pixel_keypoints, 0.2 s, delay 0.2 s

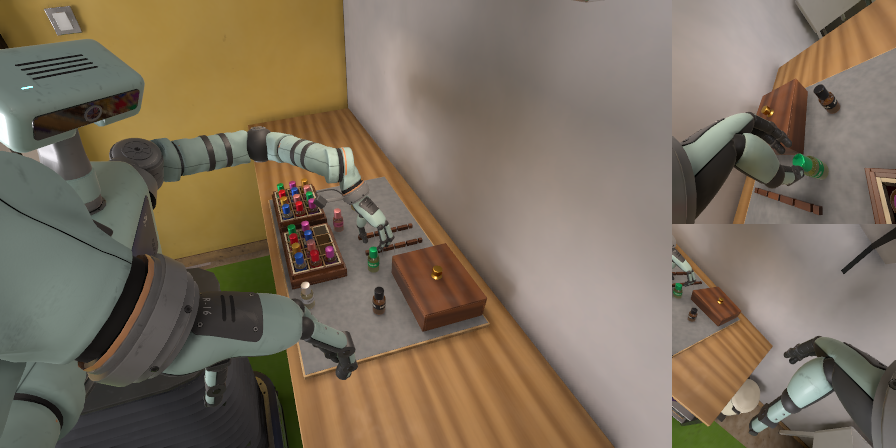R -45 119 278, 7 77 64, 96 -22 16, 81, tips 13 -10 103, 18 89 104, 3 90 105. L 88 44 846, 6 77 64, -81 -33 48, 28, tips 13 -19 104, 18 -60 105, 3 -60 106. Base. Camera 685, -7 -77 -64

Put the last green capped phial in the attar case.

R406570500 L536477519529532515542540521t500495500i499504500m500506500 B500500500
